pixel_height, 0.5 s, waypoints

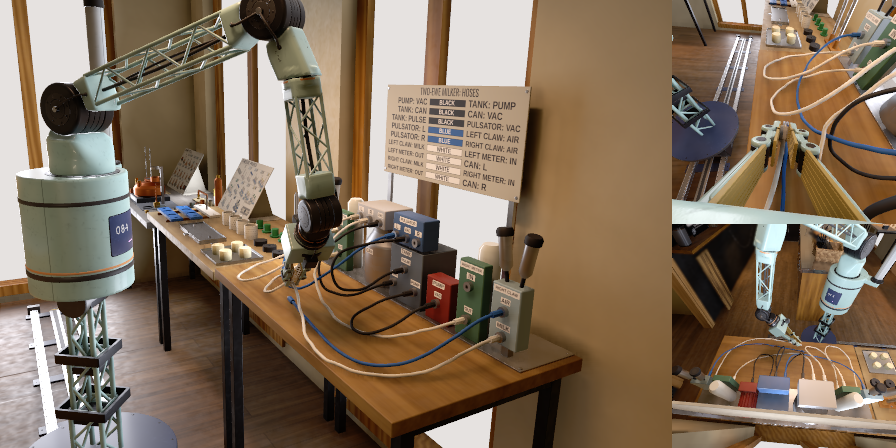R -115 541 1541, -25 72 65, 93 0 36, 14. Base. Camera 639, 1 24 97, 100 -2 0

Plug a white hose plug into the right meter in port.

R333234246501537501486 B500500500
